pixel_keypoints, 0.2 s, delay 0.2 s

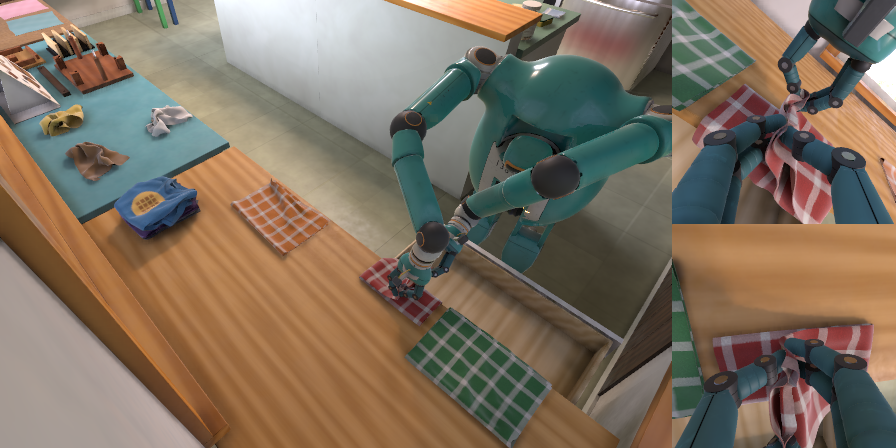R 176 183 1074, -18 65 74, -68 -62 38, 0, tips 0 -2 141, 12 9 145, -12 9 145. L 246 130 1108, -64 75 -17, -75 -66 -11, 0, tips 0 3 142, 12 -6 145, -12 -5 145. Base. Camera 1761, 0 -67 -74

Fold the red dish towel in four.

R579563499t500519489i500481490m500480490 L612519499t500480487i500517491m500519490 B500500500
